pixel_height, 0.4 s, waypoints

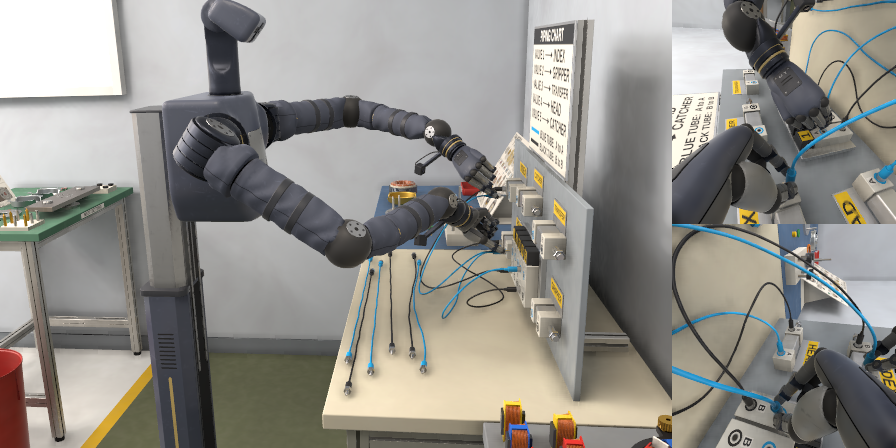R 375 481 1530, 75 65 -10, 12 0 99, 2, tips 8 31 125, 17 51 126, 7 45 66, -10 42 58, -21 41 53. L 385 364 1627, 75 66 -9, 12 0 99, 0, tips 15 -36 125, 16 -58 127, 7 -44 66, -10 -42 58, -21 -41 53. Base. Camera 604, -1 26 97, 100 3 0

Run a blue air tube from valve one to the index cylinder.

R496247122500525496498t504510498i502491497m500500500r500500500l500500499 L492192241500500500499t501490497i501510497m500500500r500500500l500500500 B500500500
